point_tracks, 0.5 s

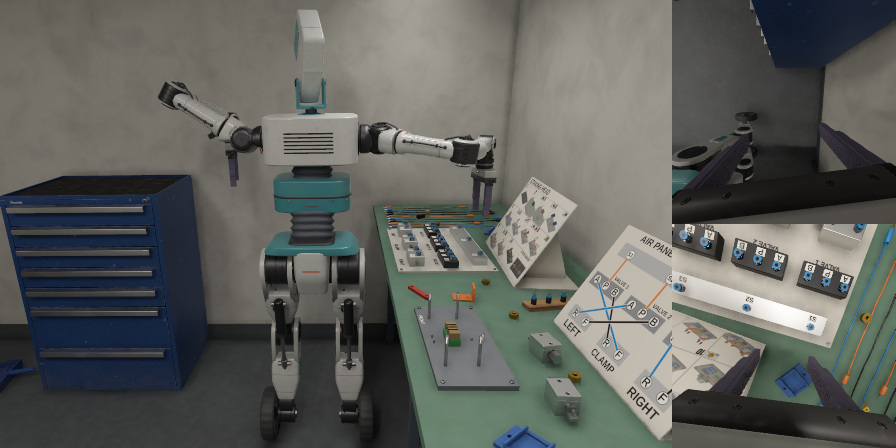R 570 -57 1806, 1 96 29, -12 -28 95, 87. L -441 -190 1999, 1 96 29, -13 -28 95, 128. Base. Camera 602, -2 -96 -29
0: (482.0, 178.5, 1.771)
1: (485.4, 212.1, 1.755)
2: (474.1, 205.2, 1.856)
10: (231.6, 151.9, 1.965)
11: (235.1, 176.3, 2.069)
12: (232.5, 182.9, 1.929)
base: (0.000, 0.000, 0.000)

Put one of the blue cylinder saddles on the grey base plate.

0: (497.5, 183.3, 1.825)
1: (492.7, 215.6, 1.815)
2: (497.0, 209.2, 1.905)
10: (231.7, 151.9, 1.965)
11: (235.1, 176.3, 2.070)
12: (232.5, 182.9, 1.929)
